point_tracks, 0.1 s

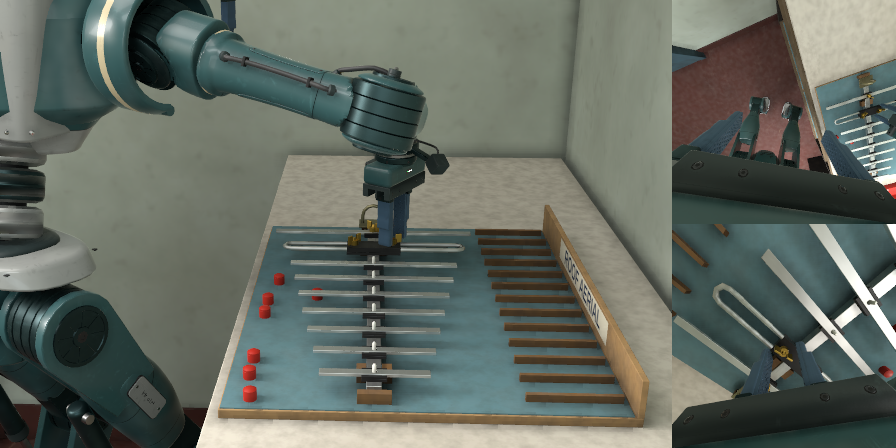R 89 15 1416, -1 94 35, -55 29 -78, 34. L -226 -315 1519, 0 94 34, 82 20 -54, 110. Base. Camera 564, 0 -94 -34
0: (394.5, 158.9, 1.374)
1: (400.4, 227.7, 1.437)
2: (383.0, 237.8, 1.395)
10: (196.5, -39.1, 1.478)
11: (229.4, 38.6, 1.484)
12: (172.1, 31.8, 1.554)
base: (0.000, 0.000, 0.000)

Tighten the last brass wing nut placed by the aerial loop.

0: (394.6, 159.4, 1.375)
1: (391.8, 227.3, 1.441)
2: (391.9, 239.5, 1.391)
10: (196.5, -39.1, 1.478)
11: (229.4, 38.6, 1.484)
12: (172.1, 31.9, 1.554)
